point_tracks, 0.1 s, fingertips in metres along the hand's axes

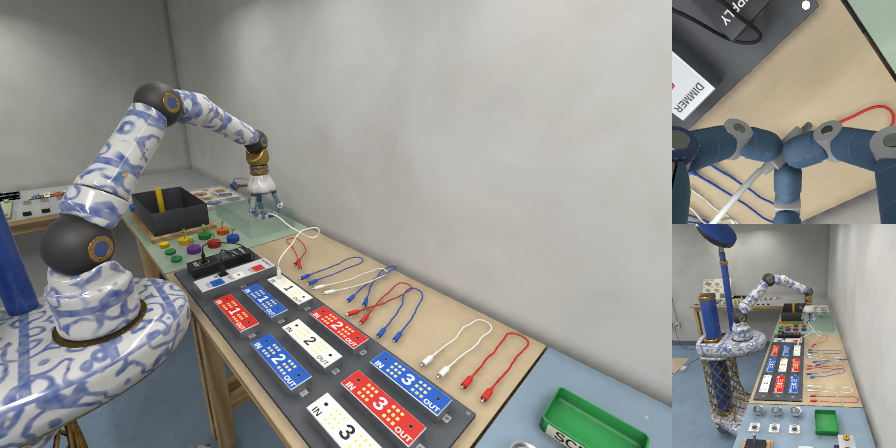R -239 -21 1098, 5 94 33, 52 -30 80, 7, tips 0 -11 133, 8 4 128, -11 9 133. Base. Camera 538, 1 -93 -37
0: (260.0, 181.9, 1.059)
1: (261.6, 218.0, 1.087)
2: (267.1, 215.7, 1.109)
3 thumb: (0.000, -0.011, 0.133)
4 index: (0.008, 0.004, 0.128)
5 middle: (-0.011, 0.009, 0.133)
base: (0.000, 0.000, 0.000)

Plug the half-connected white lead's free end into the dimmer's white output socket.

0: (246.4, 182.7, 1.022)
1: (251.4, 220.6, 1.030)
2: (256.0, 219.4, 1.046)
3 thumb: (0.000, -0.006, 0.130)
4 index: (0.008, 0.004, 0.129)
5 middle: (-0.006, 0.004, 0.129)
